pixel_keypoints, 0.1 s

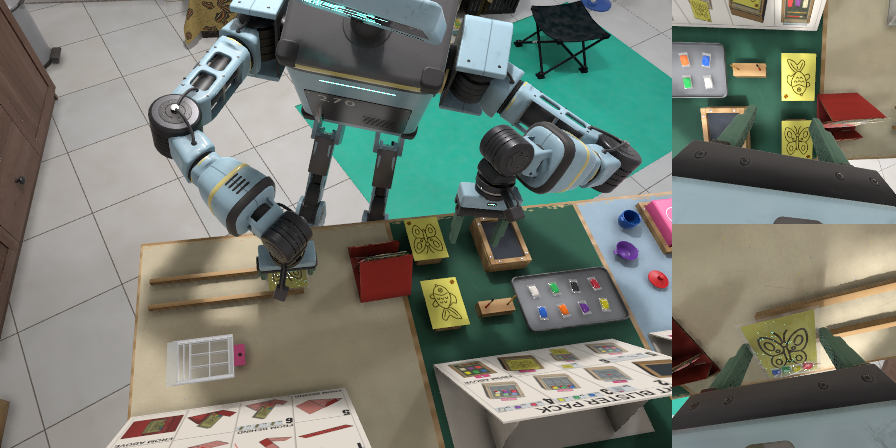R -108 106 1000, -10 40 91, -99 9 -14, 93. L 283 29 928, -7 76 65, -100 -8 -1, 74. Base. Camera 969, 6 -52 -85

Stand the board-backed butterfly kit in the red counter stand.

R460517504484555494438562497 L653449500 B500500500
